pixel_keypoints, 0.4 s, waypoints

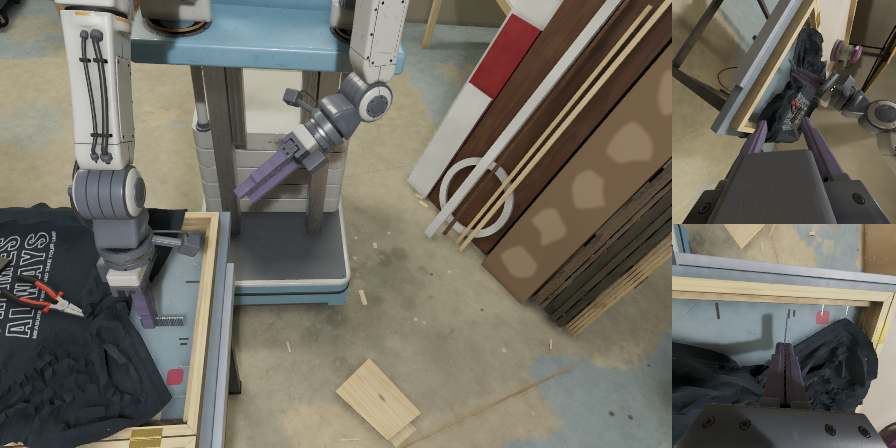R -289 147 694, -7 76 64, 6 65 -76, 0. L -141 -51 728, -78 62 9, -16 -5 -99, 50. Camera 702, 10 -63 -77

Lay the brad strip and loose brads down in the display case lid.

R301568515317640511315652517 L469382500404448496420456503
